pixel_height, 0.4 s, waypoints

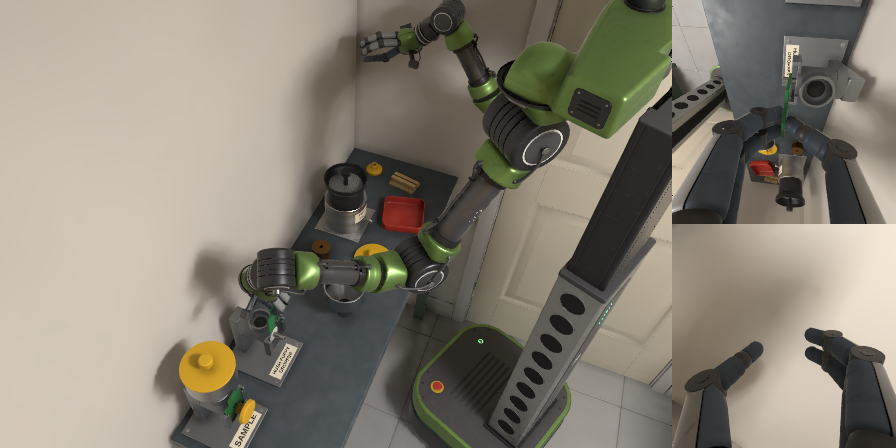R 80 863 1381, -96 28 -6, -21 -83 -52, 45, tips 0 -32 146, 12 31 146, -12 31 146. L -150 1107 726, 15 98 15, -90 8 44, 0, tips 0 8 145, 12 -8 146, -12 -8 147. Base. Camera 1376, 0 75 66, 100 1 0

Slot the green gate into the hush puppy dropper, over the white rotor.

R367052512500500499500t500500499i500500500m500500500 L271306267500498500500t500486492i500512495m500512495 B500500500
